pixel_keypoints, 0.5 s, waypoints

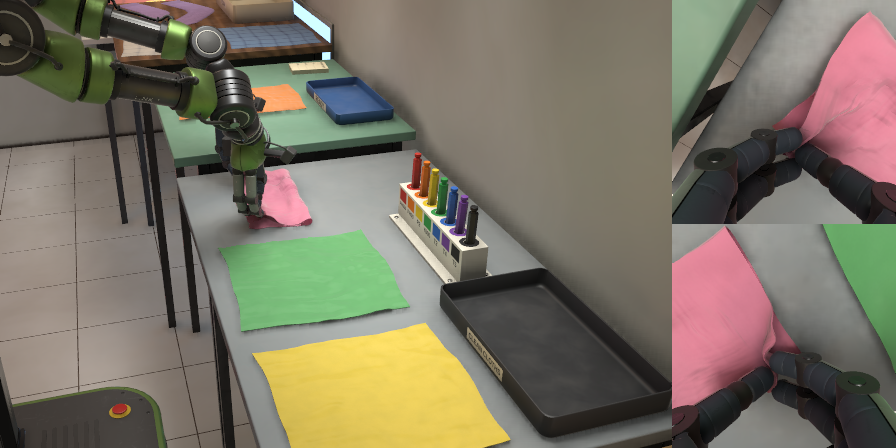R -147 -25 1365, 1 89 45, -23 44 -87, 0, tips 0 -16 144, 12 -1 145, -12 -2 144. L -198 -112 1535, 0 89 46, 73 31 -60, 0, tips 0 17 143, 12 4 145, -12 6 143. Base. Camera 634, 0 -89 -46

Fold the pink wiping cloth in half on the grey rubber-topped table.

R411388499t500506498i500498499m500499499 L395333501t500495499i500501498m500497501 B500500500
